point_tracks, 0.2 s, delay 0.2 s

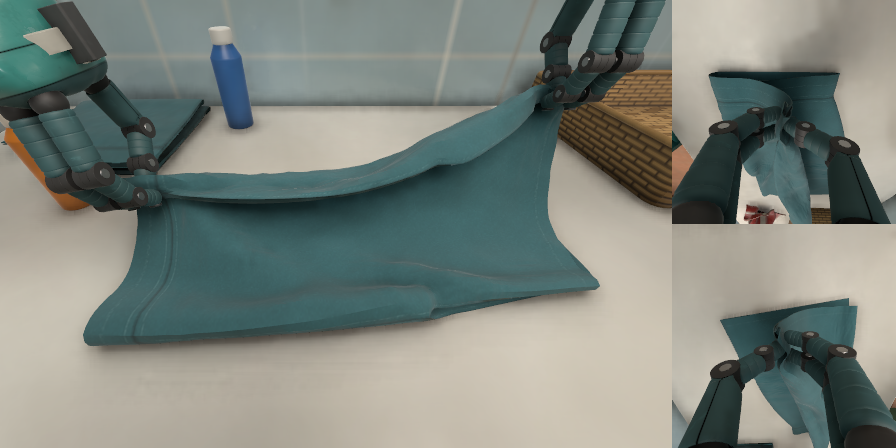R 236 -138 300, 1 74 67, 1 67 -74, 0, tips 0 -6 143, 12 8 145, -12 7 145. L -181 -33 267, 19 73 66, -1 -67 74, 1, tips 0 7 142, 12 -10 145, -12 -11 145. Base. Head 0 42. Camera 245, 0 -74 -67
0: (638.9, -71.4, 0.220)
1: (553.4, 88.9, 0.308)
2: (564.6, 95.2, 0.293)
3: (0.000, -0.006, 0.143)
4: (0.012, 0.008, 0.145)
5: (-0.012, 0.007, 0.145)
10: (24.8, 39.3, 0.188)
11: (146.8, 181.0, 0.274)
12: (135.9, 193.7, 0.259)
13: (0.000, 0.007, 0.142)
14: (0.012, -0.010, 0.145)
15: (-0.012, -0.011, 0.145)
base: (0.000, 0.000, 0.000)
head: (-0.002, 0.734)

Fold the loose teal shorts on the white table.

0: (579.3, -15.9, 0.269)
1: (519.9, 108.3, 0.358)
2: (527.9, 114.6, 0.343)
3: (0.000, 0.012, 0.132)
4: (0.012, -0.008, 0.138)
5: (-0.012, -0.010, 0.137)
10: (36.9, 61.4, 0.205)
11: (155.0, 186.9, 0.290)
12: (145.5, 198.8, 0.275)
13: (0.000, -0.010, 0.133)
14: (0.012, 0.007, 0.137)
15: (-0.012, 0.005, 0.138)
head: (-0.003, 0.734)
